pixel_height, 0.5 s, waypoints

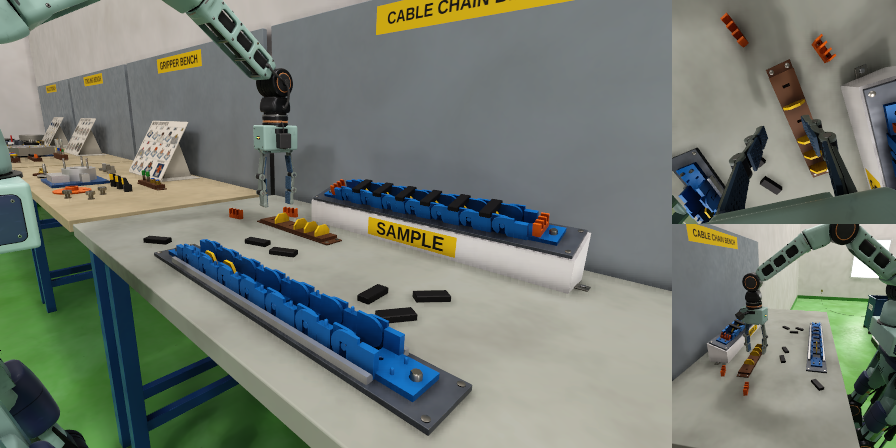R -150 195 970, 0 100 0, 79 0 61, 62. Base. Camera 282, 1 26 97, 100 -2 0

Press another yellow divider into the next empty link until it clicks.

R279199074501485499500 B500500500
